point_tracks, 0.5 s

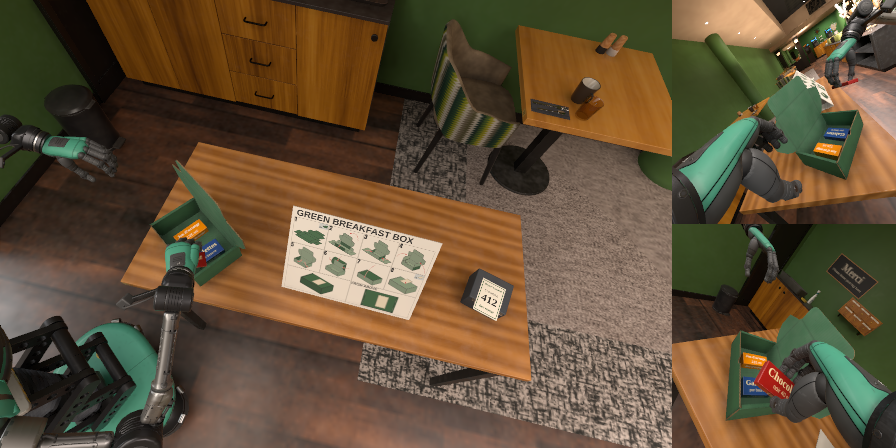R -400 99 894, -15 22 96, -24 -95 18, 36, tips 14 21 125, 20 72 125, 4 72 125, -13 67 122, -28 68 110. L -665 -139 954, 35 55 76, -94 21 28, 60, tips 15 -9 125, 21 -84 126, 4 -84 125, -12 -84 122, -27 -87 109. Base. Camera 1065, 9 -48 -87
0: (169.6, 254.6, 0.778)
1: (185.7, 270.7, 0.889)
2: (182.3, 250.2, 0.899)
3: (0.014, 0.021, 0.125)
4: (0.020, 0.072, 0.125)
5: (0.004, 0.072, 0.125)
6: (-0.013, 0.067, 0.122)
7: (-0.028, 0.068, 0.110)
10: (58.8, 142.7, 0.863)
11: (89.4, 177.3, 0.965)
12: (110.5, 170.2, 0.943)
13: (0.015, -0.009, 0.125)
14: (0.021, -0.084, 0.126)
15: (0.004, -0.084, 0.125)
16: (-0.012, -0.084, 0.122)
17: (-0.027, -0.087, 0.109)
base: (0.000, 0.000, 0.000)

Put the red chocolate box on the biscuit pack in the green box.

0: (171.5, 232.7, 0.848)
1: (191.7, 252.3, 0.955)
2: (185.3, 240.9, 0.966)
3: (0.014, 0.032, 0.123)
4: (0.021, 0.067, 0.124)
5: (0.004, 0.067, 0.124)
10: (58.9, 142.7, 0.864)
11: (89.5, 177.4, 0.966)
12: (110.5, 170.3, 0.944)
13: (0.015, -0.010, 0.125)
14: (0.021, -0.085, 0.126)
15: (0.004, -0.085, 0.125)
16: (-0.012, -0.085, 0.122)
